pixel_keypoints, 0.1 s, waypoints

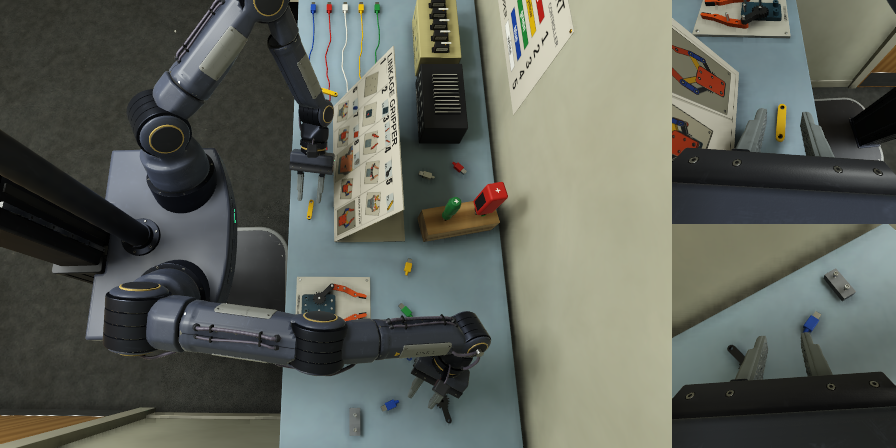R 196 392 959, -29 78 55, -89 -43 14, 39. L -71 -73 1137, -10 92 37, -99 -12 4, 40. Base. Camera 1917, -1 -30 -96

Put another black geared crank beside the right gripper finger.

R607707519608767511583760506 L476393501462456499484460500 B500499500
